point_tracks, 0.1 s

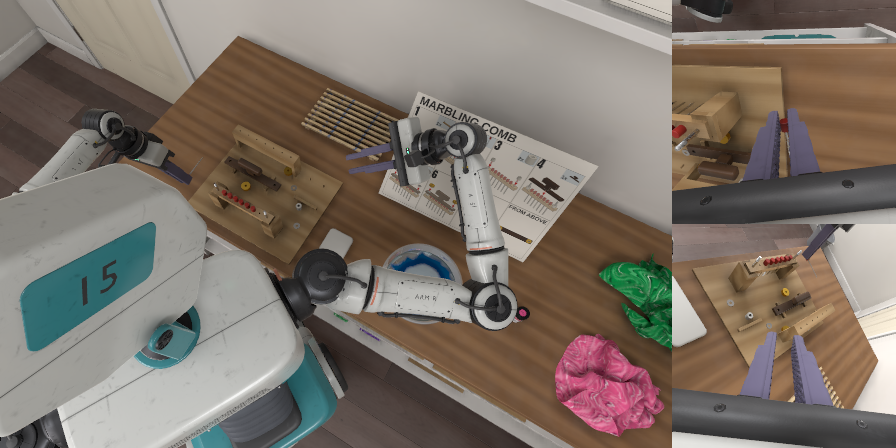R 42 -136 891, -75 6 65, -21 -96 -15, 20. L -406 -122 1057, 30 33 89, -88 -27 40, 10. Base. Camera 993, 0 -39 -92
0: (399.4, 152.8, 0.813)
1: (355.3, 171.1, 0.894)
2: (351.7, 153.7, 0.888)
10: (150.4, 155.6, 0.949)
11: (178.7, 175.9, 1.063)
12: (187.0, 178.4, 1.051)
base: (0.000, 0.000, 0.000)

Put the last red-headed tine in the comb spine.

0: (399.5, 152.8, 0.813)
1: (355.4, 171.0, 0.894)
2: (351.7, 153.7, 0.888)
10: (149.4, 152.7, 0.926)
11: (184.9, 177.4, 1.028)
12: (192.5, 175.7, 1.015)
